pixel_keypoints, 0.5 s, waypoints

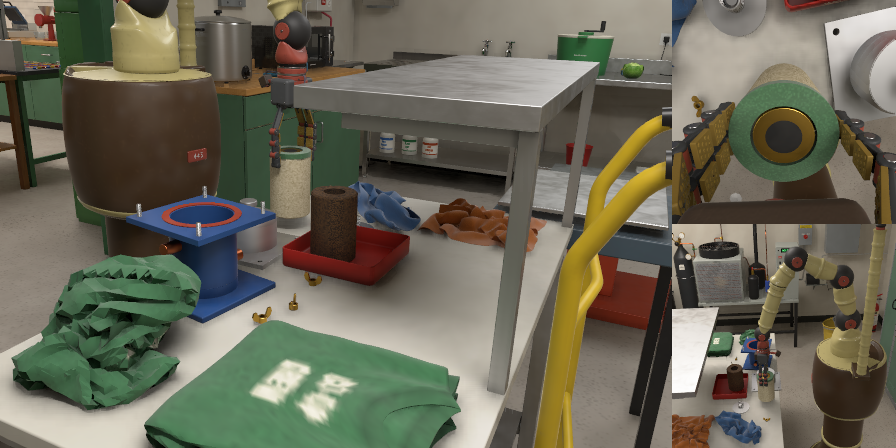R -103 -153 1403, -3 94 33, -58 25 -77, 93. Camera 483, 3 -94 -33

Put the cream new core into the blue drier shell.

R454268477468345476439353480
